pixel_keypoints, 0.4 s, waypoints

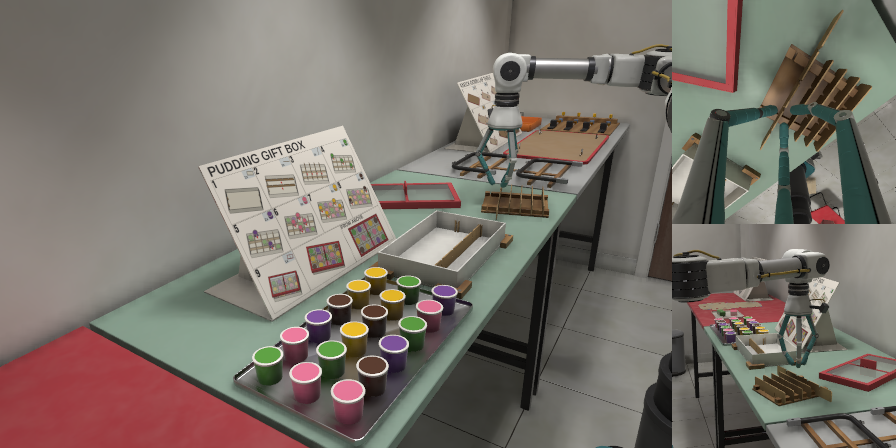R 444 -115 1350, 4 93 36, 93 10 -35, 23, tips 0 -18 199, 15 9 199, -16 9 199. Base. Camera 482, -4 -93 -37

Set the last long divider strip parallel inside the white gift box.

R667374519656437518670439520t500500500i500499500m500500500 B500500500
